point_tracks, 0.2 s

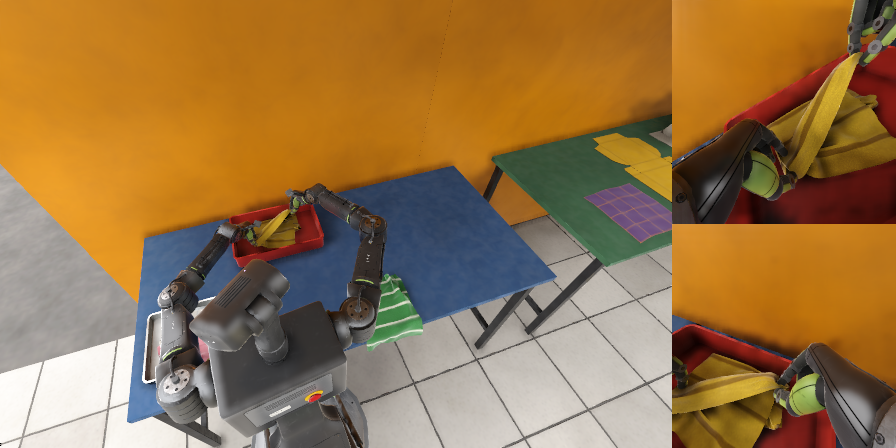R -193 -61 1403, -39 68 62, -30 -73 61, 0, tips 15 38 124, 17 53 124, 7 45 62, -10 43 56, -22 41 51. L -351 67 1385, 25 60 76, 24 73 -65, 14, tips 15 -27 124, 15 -68 125, 7 -44 74, -10 -40 66, -21 -39 59. Base. Camera 1909, -2 -67 -74
0: (299.8, 188.7, 1.329)
1: (291.4, 210.8, 1.397)
2: (290.4, 207.6, 1.410)
3: (0.015, 0.038, 0.124)
4: (0.017, 0.053, 0.124)
5: (0.007, 0.045, 0.062)
6: (-0.010, 0.043, 0.056)
7: (-0.022, 0.041, 0.051)
10: (240.5, 221.9, 1.293)
11: (254.1, 241.5, 1.374)
12: (253.5, 235.6, 1.396)
13: (0.015, -0.027, 0.124)
14: (0.015, -0.068, 0.125)
15: (0.007, -0.044, 0.074)
16: (-0.010, -0.040, 0.066)
17: (-0.021, -0.039, 0.059)
base: (0.000, 0.000, 0.000)

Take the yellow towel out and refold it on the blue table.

0: (299.9, 188.2, 1.330)
1: (291.5, 210.3, 1.398)
2: (290.5, 207.0, 1.410)
3: (0.016, 0.048, 0.121)
4: (0.018, 0.045, 0.121)
5: (0.007, 0.045, 0.063)
6: (-0.011, 0.043, 0.056)
7: (-0.021, 0.041, 0.052)
10: (240.0, 221.4, 1.285)
11: (253.8, 241.1, 1.365)
12: (253.5, 235.0, 1.387)
13: (0.015, -0.026, 0.124)
